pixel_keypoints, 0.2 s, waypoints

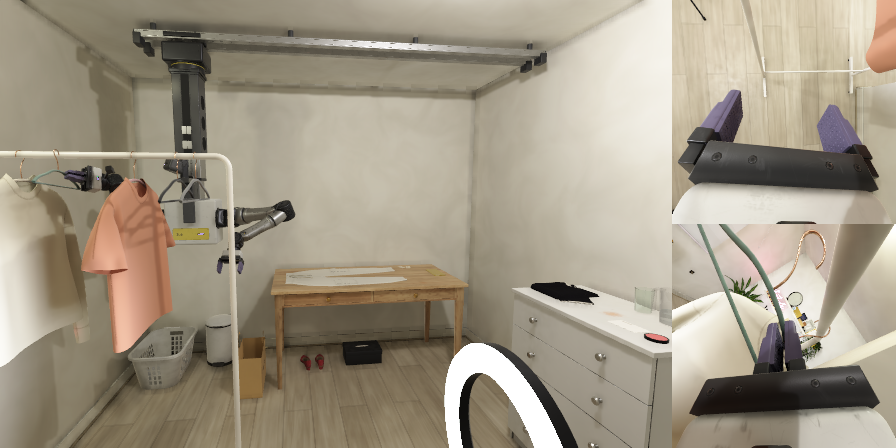R -1035 -191 1341, -48 -12 -87, -13 -97 21, 7. L -537 233 1735, -4 83 -56, -100 0 6, 94. Base. Camera 1498, 0 -99 -10

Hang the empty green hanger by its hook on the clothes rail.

R268432505236423506236419504 L398537500382567500404568500 B500500500
